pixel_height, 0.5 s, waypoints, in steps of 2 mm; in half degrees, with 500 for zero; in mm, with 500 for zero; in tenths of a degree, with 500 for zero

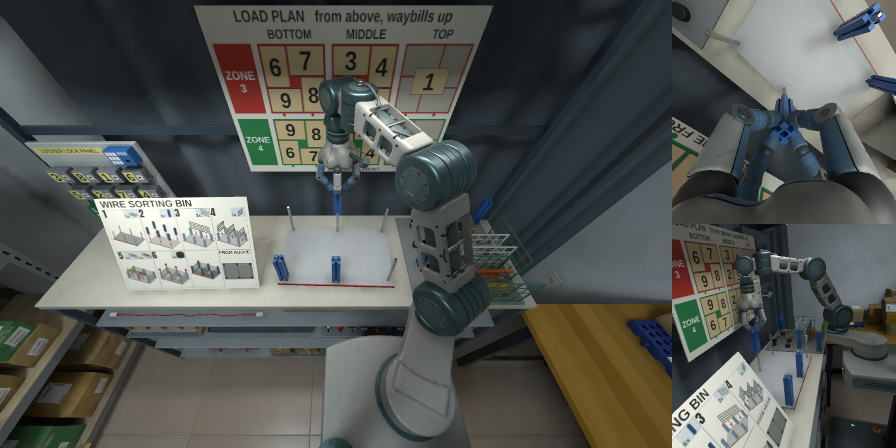R 6 456 543, 0 100 0, -100 0 3, 20, tips 0 -19 157, 20 0 156, 0 20 157, -19 0 157. Base. Camera 1552, 0 76 65, 100 0 0

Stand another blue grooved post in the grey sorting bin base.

R337202513500500500486t500513494i483500492m500481490r519500490 B500500500
